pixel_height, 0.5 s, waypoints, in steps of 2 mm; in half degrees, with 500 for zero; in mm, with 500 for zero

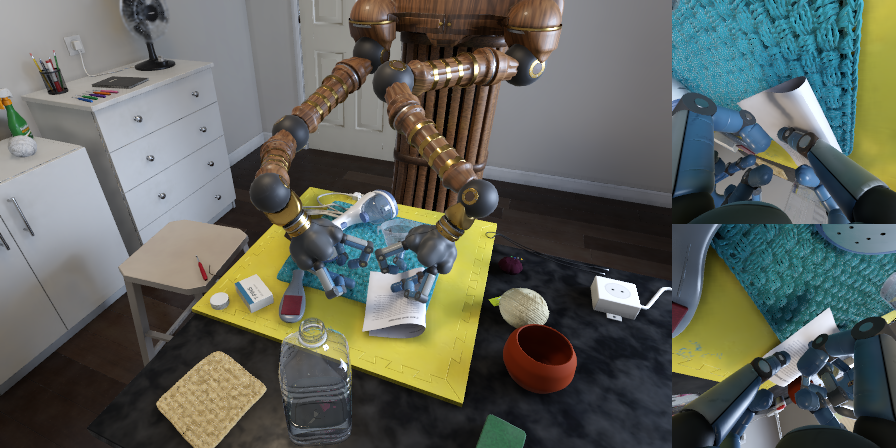R 15 642 698, 57 82 -6, 82 -57 -3, 14, tips 0 0 179, 34 0 132, 0 34 132, -34 0 132. L 127 678 718, -57 82 -5, 82 57 7, 15, tips 0 0 178, 34 0 132, 0 -34 132, -34 0 132. Camera 1468, -1 57 82, 100 3 0

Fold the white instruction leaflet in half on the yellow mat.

R354283411524529498500i500500500m500500500r500500500 L395285395500500500499t500500500i500500501m500500500r500500500
